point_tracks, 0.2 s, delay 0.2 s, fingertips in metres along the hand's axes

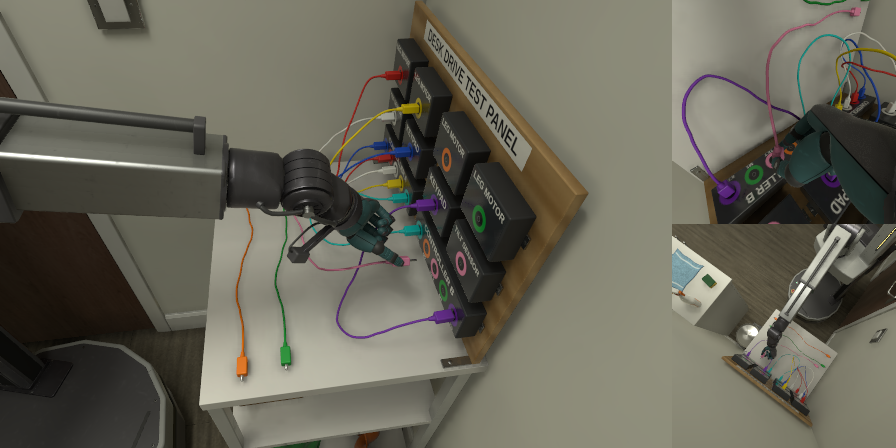R 96 56 666, 78 59 20, -11 -19 97, 0, tips 15 35 122, 16 62 122, 7 32 70, -8 28 64, -17 31 57. Base. Camera 644, 2 -69 -72
0: (336.8, 213.9, 0.641)
1: (394.4, 258.5, 0.656)
2: (391.4, 255.2, 0.676)
3 thumb: (0.015, 0.035, 0.122)
4 index: (0.016, 0.062, 0.122)
5 middle: (0.007, 0.032, 0.070)
6 ring: (-0.008, 0.028, 0.064)
7 little: (-0.017, 0.031, 0.057)
base: (0.000, 0.000, 0.000)

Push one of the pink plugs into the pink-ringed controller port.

0: (353.9, 229.8, 0.668)
1: (409.6, 269.1, 0.690)
2: (405.5, 265.6, 0.709)
3 thumb: (0.017, 0.053, 0.116)
4 index: (0.018, 0.048, 0.118)
6 ring: (-0.009, 0.028, 0.062)
7 little: (-0.016, 0.031, 0.057)
base: (0.000, 0.000, 0.001)
